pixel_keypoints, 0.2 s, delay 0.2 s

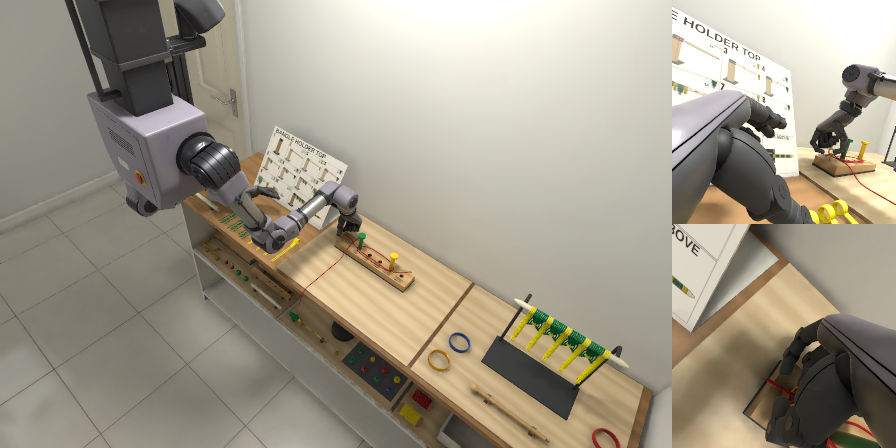R 26 43 1638, -26 86 43, 51 -26 82, 12, tips 16 27 107, 23 65 109, 5 43 74, -11 41 65, -27 37 59. L -287 -75 1671, 70 70 -14, -71 69 -11, 96, tips 15 12 123, 26 -105 124, 5 -106 125, -16 -106 122, -40 -102 103. Base. Camera 2012, 7 -72 -69

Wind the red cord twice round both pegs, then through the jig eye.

R514478503505517506506516499t500501501i500500501m500500501r500500501l500501501 L411442500t500500500 B500500500
